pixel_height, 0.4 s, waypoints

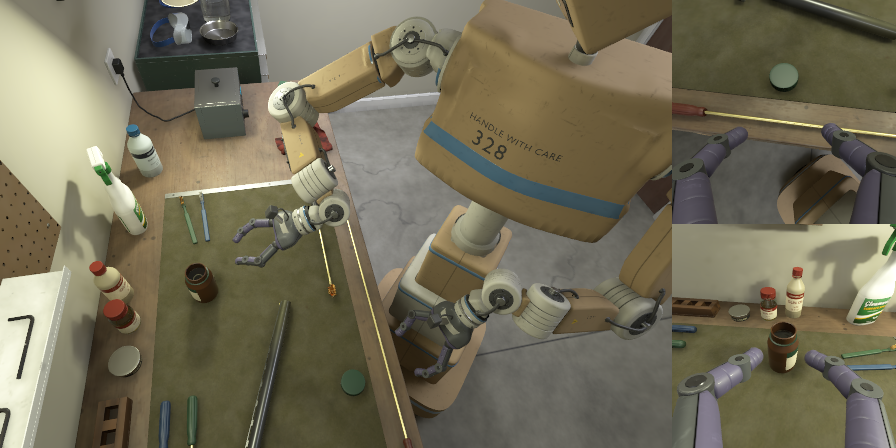R -180 747 463, -88 42 -20, -23 0 97, 40, tips 0 -29 146, 0 28 147. L 197 815 263, -57 79 -22, -35 0 94, 72, tips 0 45 146, 0 -44 146. Camera 918, 4 81 58, 100 -5 0

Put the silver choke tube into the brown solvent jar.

R241248171500500500501t500499500i500501500 L410350102500500500501i500500500
